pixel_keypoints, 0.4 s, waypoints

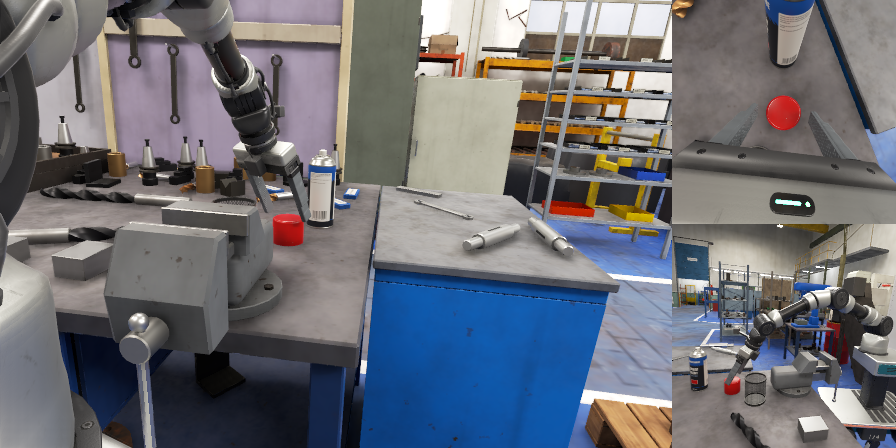R -110 -30 925, 21 75 63, 84 19 -51, 95. Camera 320, 5 -96 -29

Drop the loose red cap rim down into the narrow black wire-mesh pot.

R436428519433485517472500519
